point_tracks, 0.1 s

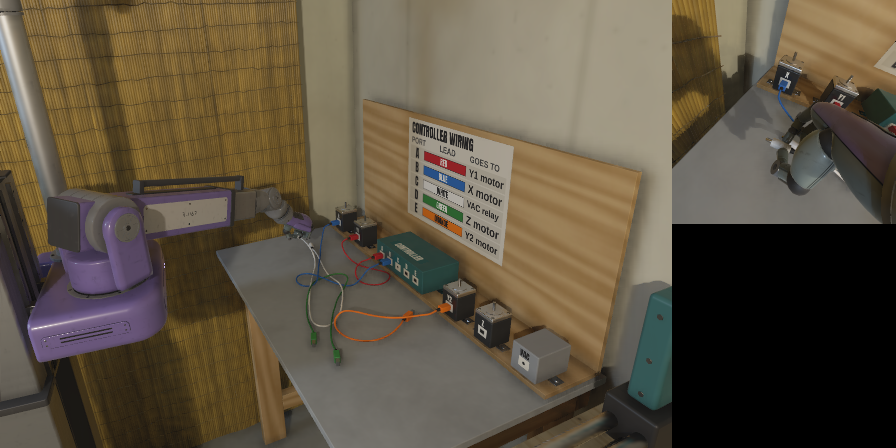R -122 49 1643, -9 75 66, 93 -18 33, 0, tips 18 36 104, 19 58 104, 7 33 73, -8 29 67, -17 31 59. Base. Camera 716, -4 -92 -39
0: (299.5, 210.1, 1.564)
1: (295.1, 238.4, 1.640)
2: (300.9, 237.3, 1.647)
3: (0.018, 0.036, 0.104)
4: (0.019, 0.058, 0.104)
5: (0.007, 0.033, 0.073)
6: (-0.008, 0.029, 0.067)
7: (-0.017, 0.031, 0.059)
base: (0.000, 0.000, 0.000)

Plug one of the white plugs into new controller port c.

0: (299.6, 210.0, 1.562)
1: (295.2, 238.3, 1.638)
2: (301.0, 237.2, 1.644)
3: (0.018, 0.038, 0.102)
4: (0.020, 0.054, 0.102)
6: (-0.008, 0.029, 0.065)
7: (-0.016, 0.031, 0.059)
base: (0.004, -0.034, 0.000)
